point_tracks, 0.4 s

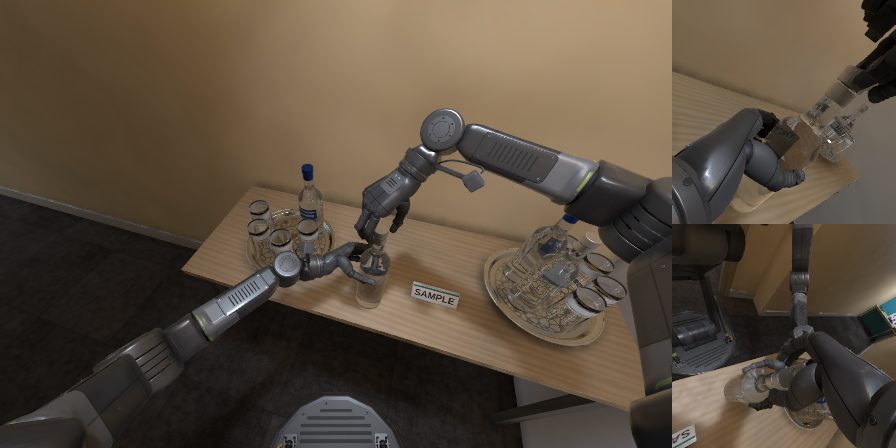R 98 18 539, 0 68 74, -90 31 -29, 45, tips 15 17 124, 24 76 125, 7 76 126, -10 41 66, -22 39 60. L 99 115 644, 89 44 -5, -37 69 -62, 64, tips 20 -7 124, 22 -86 125, 5 -87 125, -12 -86 122, -27 -82 109. Base. Head 0 47. Camera 700, 0 -67 -74
0: (389.7, 187.8, 0.451)
1: (393.2, 226.7, 0.548)
2: (367.5, 236.4, 0.529)
3: (0.015, 0.017, 0.124)
4: (0.024, 0.076, 0.125)
5: (0.007, 0.076, 0.126)
6: (-0.010, 0.041, 0.066)
7: (-0.022, 0.039, 0.060)
10: (331.8, 246.7, 0.649)
11: (368.9, 281.5, 0.618)
12: (378.2, 255.1, 0.670)
13: (0.020, -0.007, 0.124)
14: (0.022, -0.086, 0.125)
15: (0.005, -0.087, 0.125)
16: (-0.012, -0.086, 0.122)
17: (-0.027, -0.082, 0.109)
base: (0.000, 0.000, 0.000)
head: (-0.001, 0.821)

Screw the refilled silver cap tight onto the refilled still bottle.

0: (390.1, 187.8, 0.451)
1: (392.9, 225.7, 0.551)
2: (368.6, 237.4, 0.528)
3: (0.015, 0.016, 0.124)
6: (-0.010, 0.040, 0.065)
7: (-0.021, 0.039, 0.060)
10: (331.3, 248.4, 0.654)
11: (368.9, 280.6, 0.627)
12: (376.5, 258.9, 0.671)
13: (0.014, -0.057, 0.110)
14: (0.020, -0.060, 0.122)
15: (0.004, -0.072, 0.123)
16: (-0.012, -0.081, 0.122)
head: (0.000, 0.820)
